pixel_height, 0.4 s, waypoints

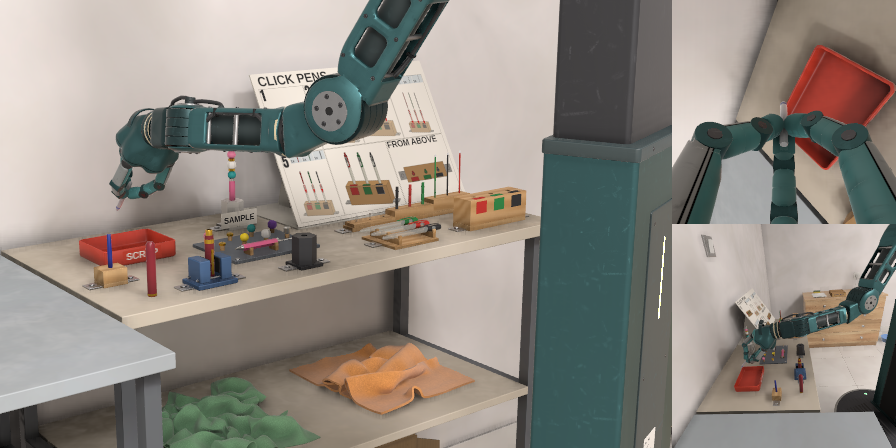R -336 388 1766, -42 75 51, 38 66 -65, 0, tips 0 -9 151, 8 4 152, -6 3 151. Base. Camera 504, 0 24 97, 100 0 0

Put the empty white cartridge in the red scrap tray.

R126193108501499500506t500514491i481489486m518489487 B500500500
